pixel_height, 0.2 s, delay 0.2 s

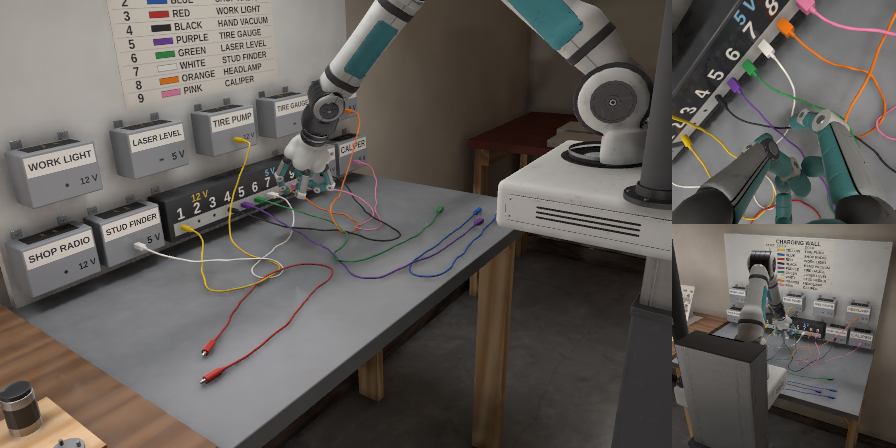R -114 401 1281, -34 86 38, 58 51 -64, 39, tips 0 28 99, 22 -6 147, 16 22 109, -16 22 108, -21 -7 147. Base. Camera 526, -2 36 93, 100 5 0

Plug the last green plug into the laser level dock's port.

R338185123496531494500t500500501i500500500m500500500r500500500l500500500 B500500500
